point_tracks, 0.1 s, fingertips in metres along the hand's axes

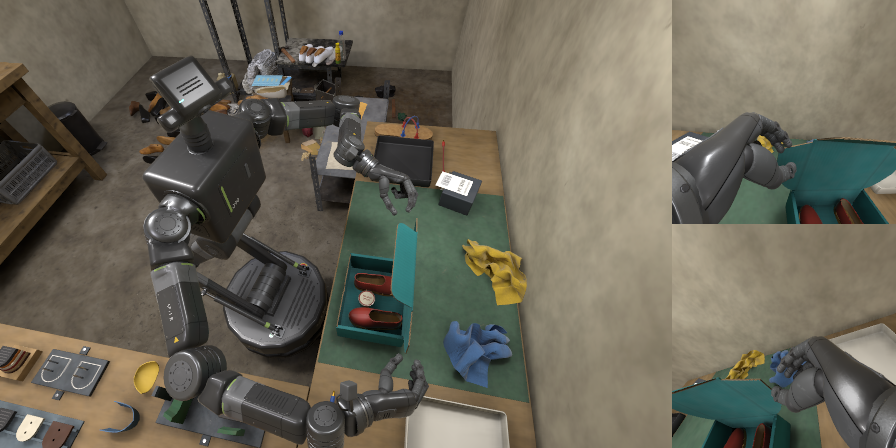R 154 303 713, 39 -45 80, 91 31 -27, 22, tips 15 29 124, 21 65 126, 4 65 126, -13 66 121, -27 68 109. L 178 -41 902, 23 97 3, -95 22 22, 22, tips 15 -28 124, 24 -66 125, 6 -65 125, -10 -40 66, -21 -39 59. Base. Camera 981, -5 -58 -81
0: (392.4, 413.4, 0.617)
1: (396.9, 358.6, 0.719)
2: (415.6, 366.7, 0.708)
3 thumb: (0.015, 0.029, 0.124)
4 index: (0.021, 0.065, 0.126)
5 middle: (0.004, 0.065, 0.126)
6 ring: (-0.013, 0.066, 0.121)
7 little: (-0.027, 0.068, 0.109)
10: (390.0, 165.3, 0.899)
11: (392.5, 209.8, 0.907)
12: (407.7, 206.3, 0.897)
13 thumb: (0.015, -0.028, 0.124)
14 index: (0.024, -0.066, 0.125)
15 middle: (0.006, -0.065, 0.125)
16 ring: (-0.010, -0.040, 0.066)
17 little: (-0.021, -0.039, 0.059)
base: (0.000, 0.000, 0.000)

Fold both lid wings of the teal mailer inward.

0: (392.4, 413.5, 0.617)
1: (396.9, 358.7, 0.719)
2: (415.6, 366.8, 0.708)
3 thumb: (0.015, 0.028, 0.125)
5 middle: (0.004, 0.066, 0.126)
6 ring: (-0.013, 0.066, 0.122)
10: (400.6, 166.8, 0.936)
11: (400.0, 209.5, 0.930)
12: (415.0, 207.1, 0.925)
13 thumb: (0.015, -0.028, 0.125)
14 index: (0.024, -0.065, 0.125)
15 middle: (0.006, -0.066, 0.125)
16 ring: (-0.010, -0.040, 0.065)
